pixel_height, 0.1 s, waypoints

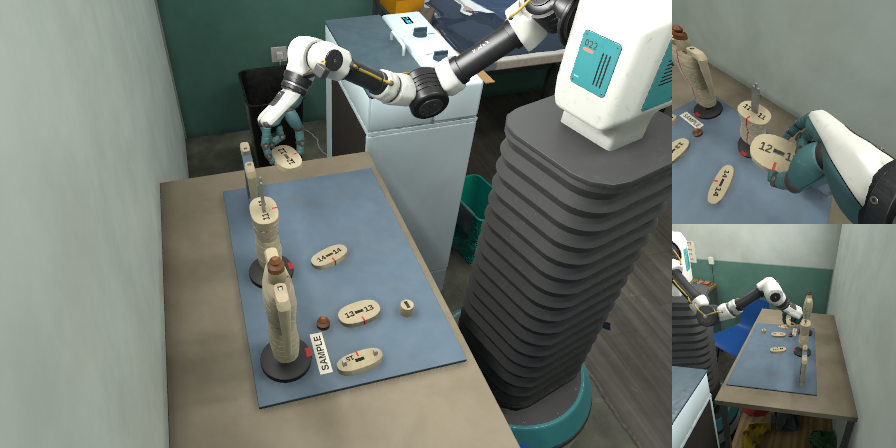R -113 720 1005, 17 93 -32, -89 1 -46, 34, tips 15 13 124, 15 80 125, 6 45 63, -10 43 56, -22 42 51. Base. Camera 979, 0 68 73, 100 0 0

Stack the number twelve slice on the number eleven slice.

R276147302500501500485t501516498i501484498m500499500r500500500l501498501 B500500500
